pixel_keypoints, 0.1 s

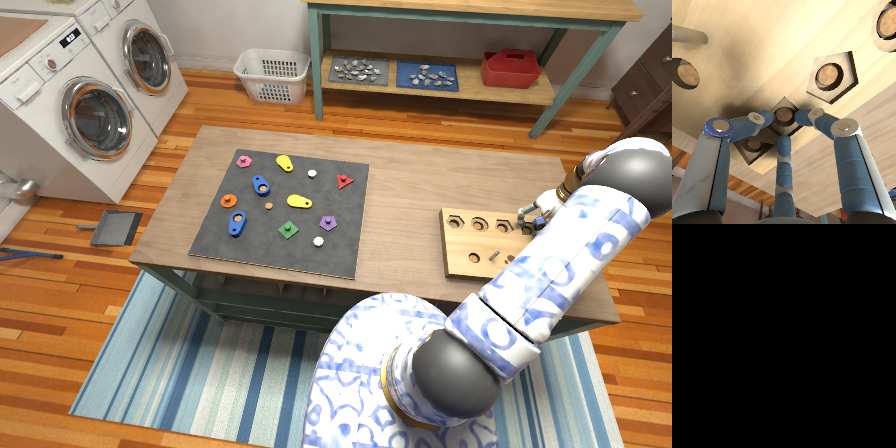R 578 5 843, 0 52 86, -14 -85 51, 30, tips 0 -23 146, 20 12 147, -20 12 147. Base. Camera 777, 0 -52 -85

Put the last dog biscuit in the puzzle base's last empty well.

R724463488699507492693489487t500501500i500500500m500500500
